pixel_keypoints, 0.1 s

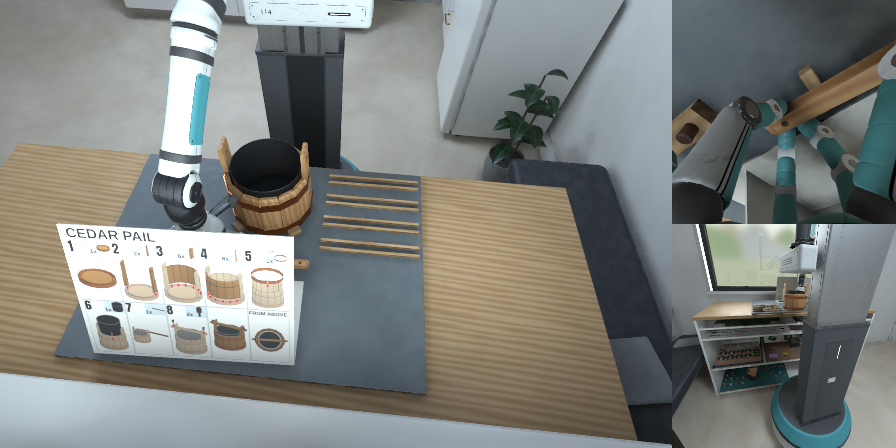R -297 74 952, -1 56 83, -10 82 -56, 19, tips 0 -9 147, 115 -37 127, 10 19 149, -10 19 149, -113 -37 129. Base. Camera 1704, 2 -56 -83

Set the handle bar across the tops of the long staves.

R361504500376539496373552505t500519488i504499495m495485494r505486494l500500500
